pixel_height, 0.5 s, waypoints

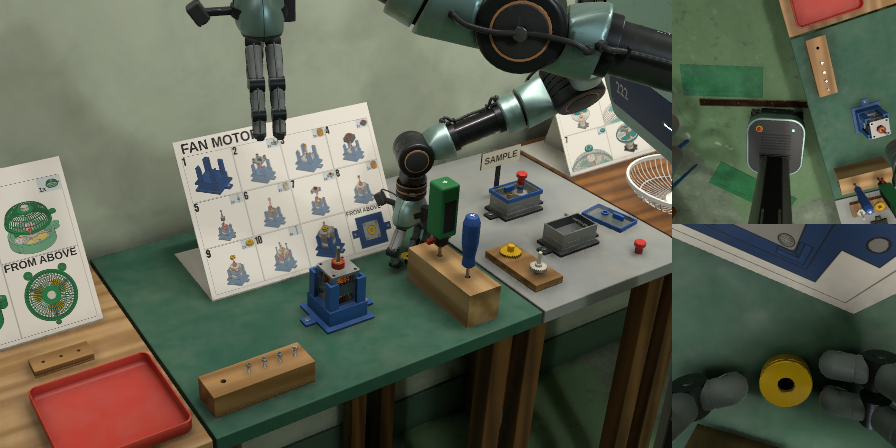R 155 963 1561, 1 100 0, 57 0 82, 40, tips 0 -29 130, 12 27 131, -12 28 131. L -86 419 1039, -1 100 1, -20 -1 98, 126, tips 0 75 145, 12 -74 147, -12 -74 147. Base. Camera 964, 1 49 87, 100 -1 0

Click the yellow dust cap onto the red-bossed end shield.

R407258002500500500486t500507500i500492500m500492500 L260102545 B500500500
